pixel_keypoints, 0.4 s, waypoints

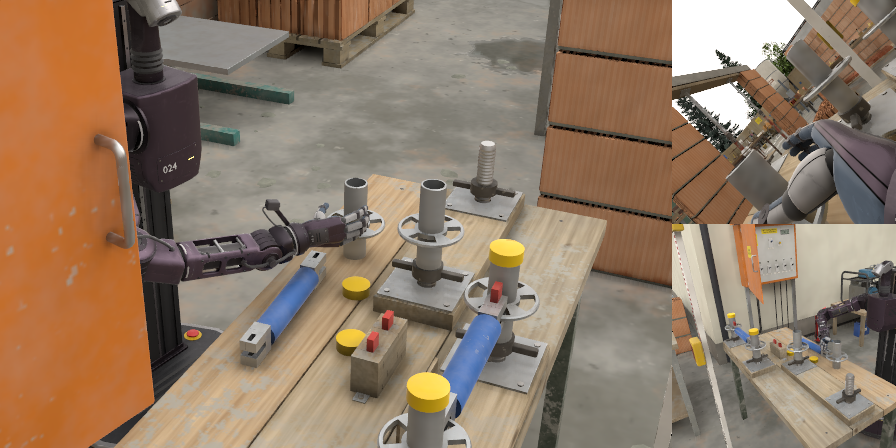R 17 -30 1909, 40 -46 79, 91 12 -40, 74, tips 12 -4 104, 17 83 105, 3 82 105, -11 83 102, -24 83 88. Base. Camera 1744, 1 -88 -48

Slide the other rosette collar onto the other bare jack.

R486512506493467504529474506t500506500i500494500m500495500r500494500l500494503
